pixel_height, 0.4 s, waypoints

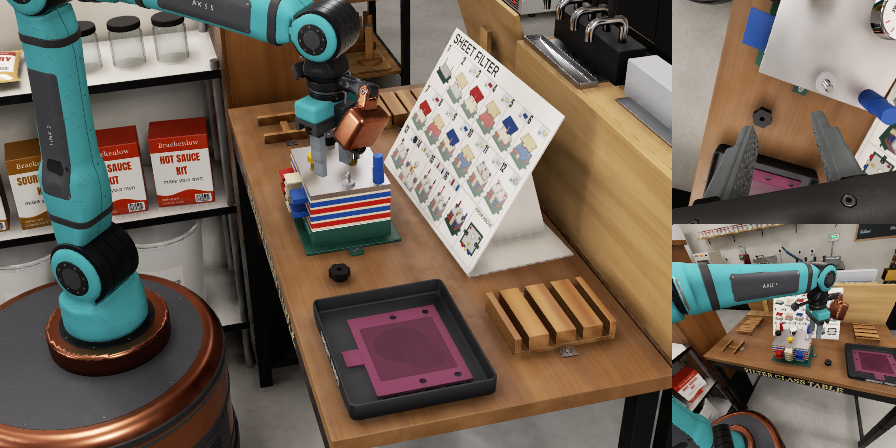R -36 717 1355, 0 100 1, 69 -1 72, 46. Camera 897, -2 52 85, 100 4 0

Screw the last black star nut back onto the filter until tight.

R335204138499417500500
